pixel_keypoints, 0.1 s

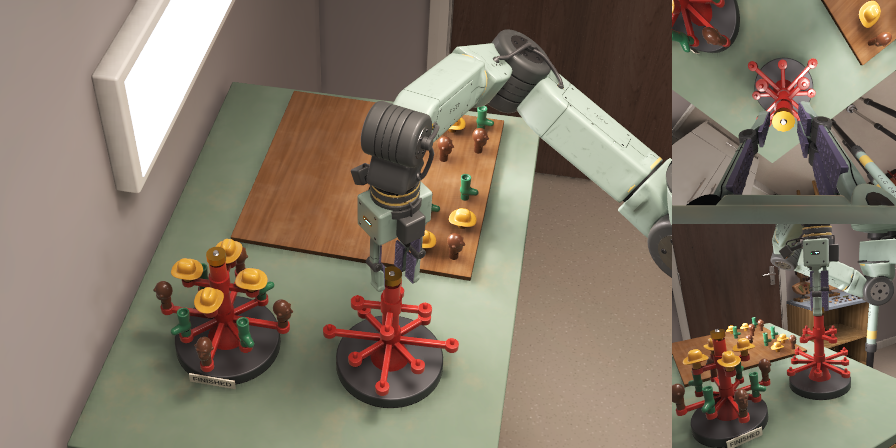R 78 64 1498, 2 70 71, 84 -40 38, 35. Base. Camera 1320, -2 -70 -71

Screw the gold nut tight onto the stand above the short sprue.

R557475500546588496565549504 B500500500
